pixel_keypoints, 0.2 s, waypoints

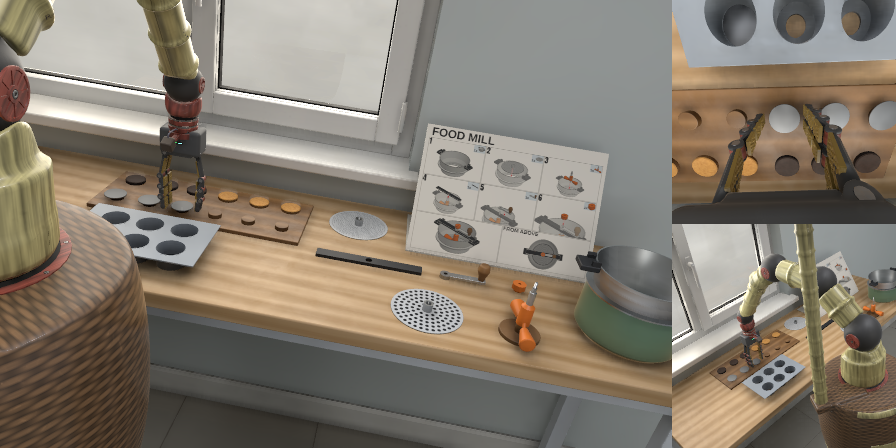R -358 -56 1360, -13 88 46, -98 -18 5, 63. Base. Camera 668, 13 -88 -47

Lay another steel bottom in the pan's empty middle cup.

R347391500361467500333459500 B500500500
